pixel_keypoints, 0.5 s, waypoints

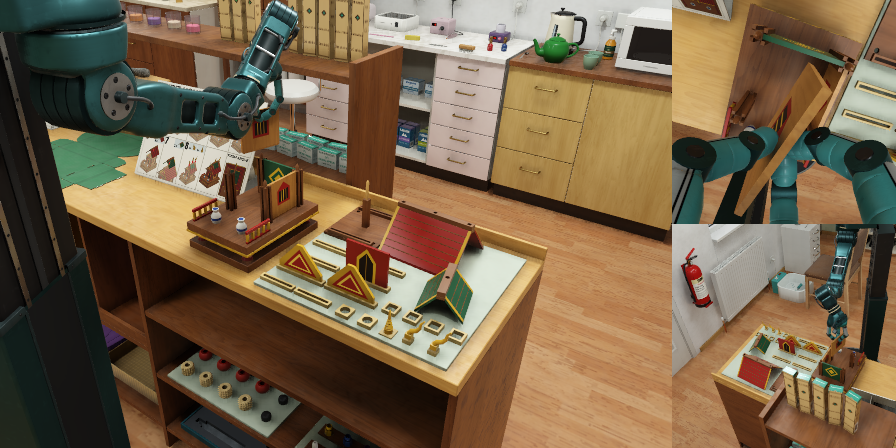R -178 -258 1369, -5 85 52, 67 41 -61, 3, tips 0 -14 152, 7 4 150, -6 4 151. Base. Camera 1627, 2 -87 -50

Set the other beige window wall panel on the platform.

R407275530406347526410349531t500514493i497492497m506489494 B500500500
